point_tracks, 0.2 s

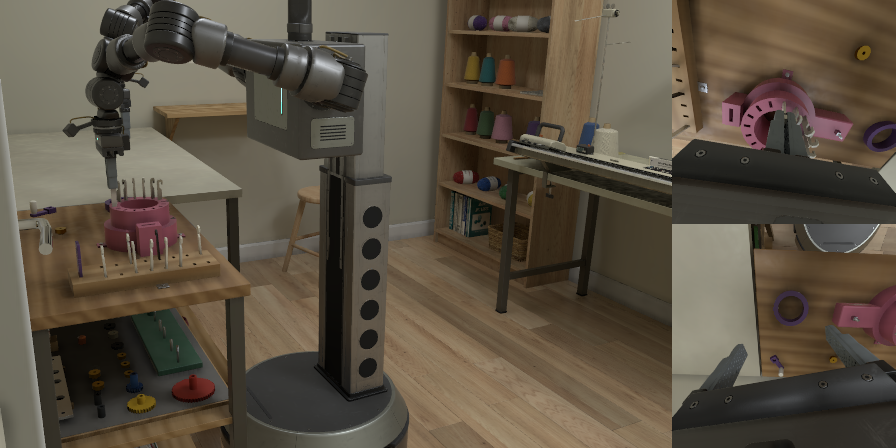R -609 -256 1903, -2 96 29, 66 23 -71, 110. L -526 -96 1612, -1 96 29, -44 -27 86, 3. Base. Camera 531, 2 -96 -29
0: (112.2, 87.0, 1.868)
1: (105.5, 127.8, 1.949)
2: (125.8, 134.0, 1.856)
10: (107.0, 131.2, 1.577)
11: (110.6, 181.0, 1.622)
12: (112.2, 183.1, 1.602)
base: (0.000, 0.000, 0.000)

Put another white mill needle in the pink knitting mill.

0: (112.1, 87.0, 1.868)
1: (105.5, 127.8, 1.949)
2: (125.7, 134.0, 1.856)
10: (107.6, 137.3, 1.581)
11: (111.2, 186.9, 1.624)
12: (112.6, 188.8, 1.607)
